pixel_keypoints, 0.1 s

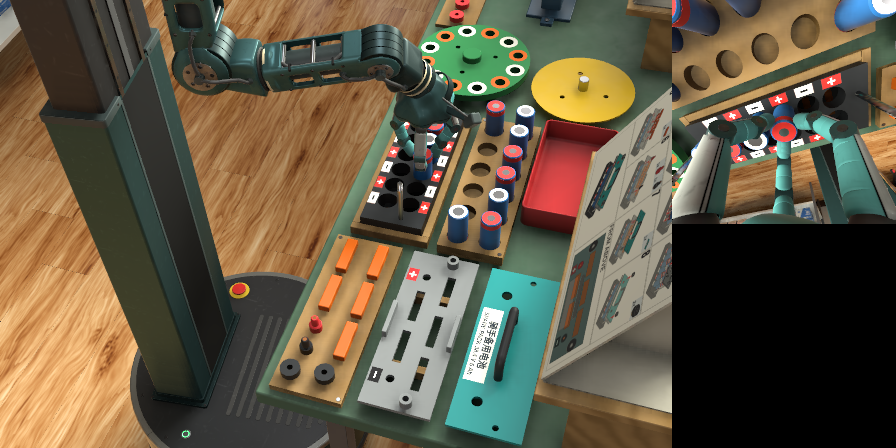R 145 -117 1498, 6 67 74, -94 30 -19, 26, tips 0 -21 152, 18 11 152, -19 11 152. Base. Camera 1114, -8 -67 -74

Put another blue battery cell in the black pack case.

R586311500599387500572401500t500497500i502502500m498502500 B500500500
